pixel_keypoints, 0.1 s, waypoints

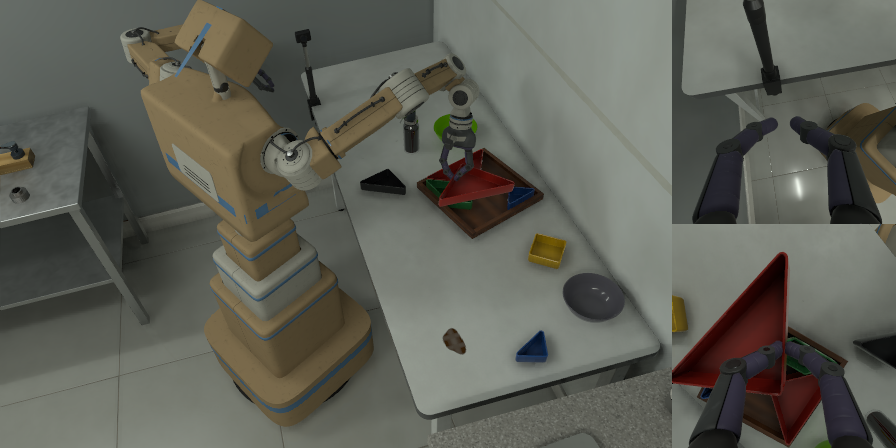R 330 -135 1637, 0 85 53, -84 -29 46, 0, tips 0 -6 145, 0 7 146. L -234 -492 2098, 70 45 55, 8 72 -69, 14, tips 0 15 147, 0 -15 147. Base. Camera 1290, -11 -68 -73

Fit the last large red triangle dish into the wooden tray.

R625363510632422508622423506t500525484i500464474 L408264500434297500434290500t500501500i500499500 B500501500
